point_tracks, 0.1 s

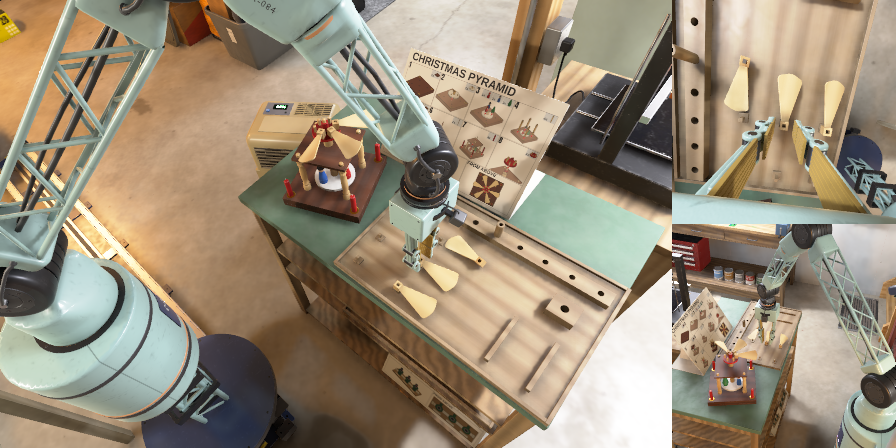R 198 74 968, 13 57 81, -68 65 -35, 36. Base. Camera 903, -13 -57 -81
0: (420.9, 225.7, 0.871)
1: (426.1, 246.6, 0.978)
2: (411.7, 262.7, 0.958)
base: (0.000, 0.000, 0.000)

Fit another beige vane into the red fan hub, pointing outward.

0: (420.6, 226.7, 0.873)
1: (426.0, 247.4, 0.980)
2: (411.5, 263.5, 0.961)
